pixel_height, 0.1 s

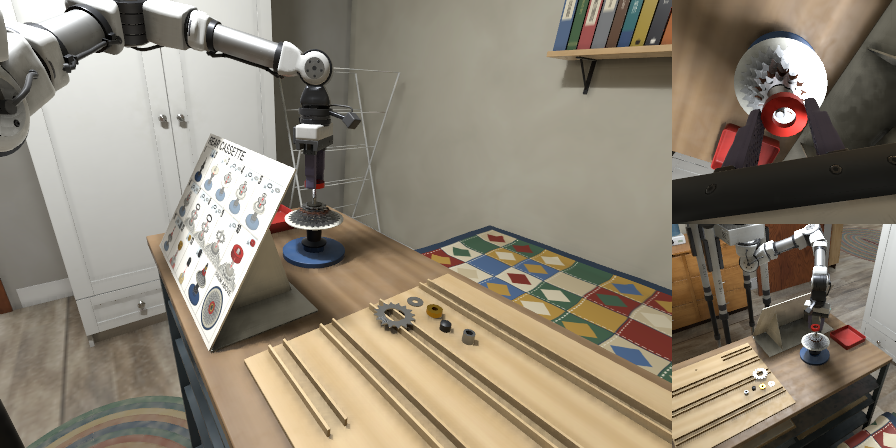R -40 192 724, 0 100 -1, -27 -1 -96, 43. Base. Camera 377, 1 38 93, 100 -3 0

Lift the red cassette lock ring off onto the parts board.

R321171210500507500490 B500500500
